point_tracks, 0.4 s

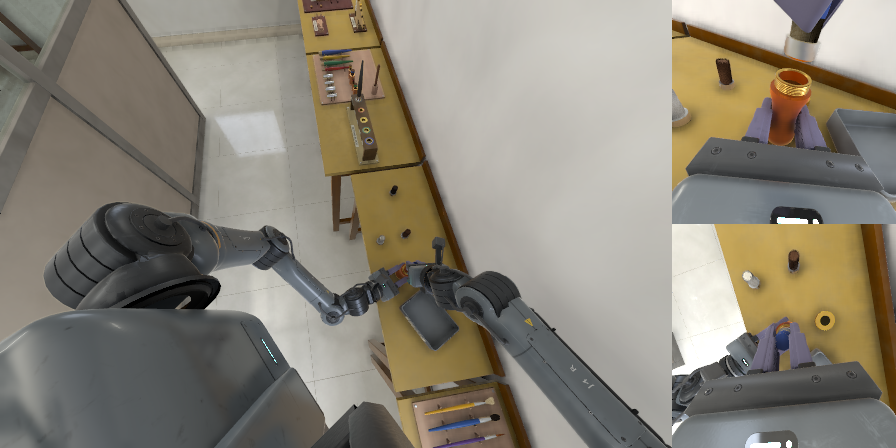R 237 127 681, -2 -5 100, 100 -6 2, 19. L 239 165 780, 85 -37 37, 49 81 -31, 34. Base. Camera 825, 0 -36 -93
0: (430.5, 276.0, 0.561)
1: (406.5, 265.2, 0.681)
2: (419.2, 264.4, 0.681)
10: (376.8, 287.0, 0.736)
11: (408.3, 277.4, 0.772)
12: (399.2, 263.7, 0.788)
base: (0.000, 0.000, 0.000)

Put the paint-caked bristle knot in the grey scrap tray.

0: (432.3, 277.2, 0.552)
1: (411.2, 265.7, 0.671)
2: (417.8, 265.6, 0.672)
10: (376.8, 287.0, 0.735)
11: (405.5, 273.0, 0.777)
12: (402.1, 268.0, 0.783)
